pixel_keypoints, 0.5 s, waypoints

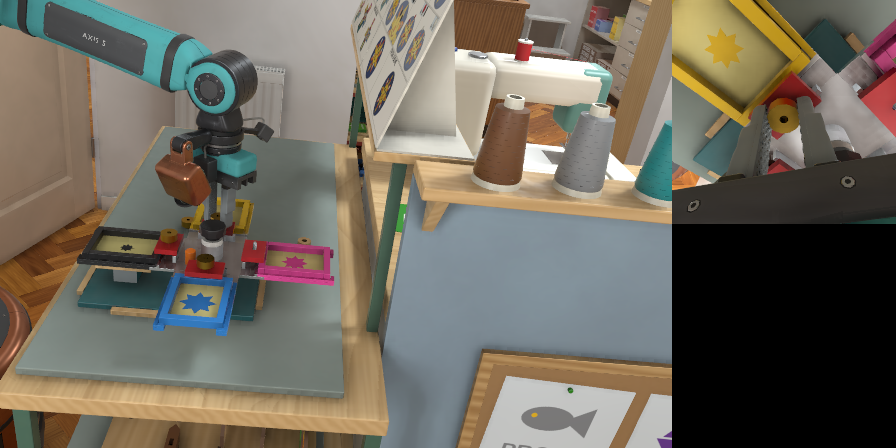R -192 -12 1086, -11 88 46, 84 33 -43, 23. Camera 620, 11 -88 -46

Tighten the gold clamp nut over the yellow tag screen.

R385384499370477503395495496
